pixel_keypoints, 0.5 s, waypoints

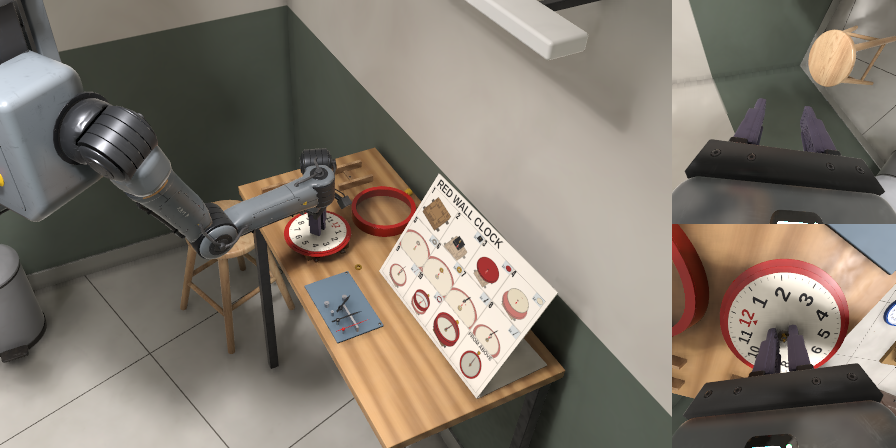R -47 9 1800, 0 74 68, -45 60 -66, 16. L -567 -191 1913, 43 -5 90, -47 84 27, 50. Base. Camera 1279, 0 -74 -68

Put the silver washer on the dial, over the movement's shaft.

R480451500485495503477513498 L264393500 B500500500
